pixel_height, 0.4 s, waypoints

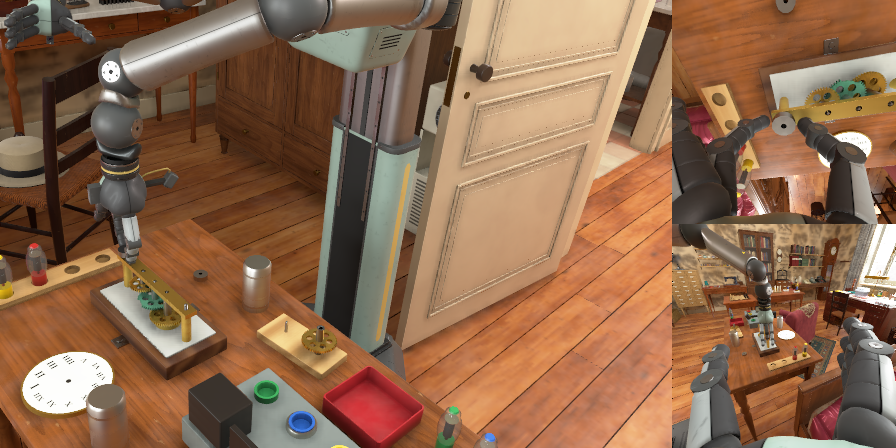R -535 434 1333, 35 7 -93, -93 -8 -35, 126, tips 0 -75 145, 23 74 147, 0 74 147, -23 74 147. L -298 674 960, 0 100 1, 51 1 -86, 32, tips 0 25 145, 23 -102 129, 0 -24 147, -23 -101 131. Base. Camera 791, 5 52 85, 99 -10 0

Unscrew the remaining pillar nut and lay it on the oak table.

R049035358 L126246116500602501499t500500500i500500500m500500500r500498499 B500500500
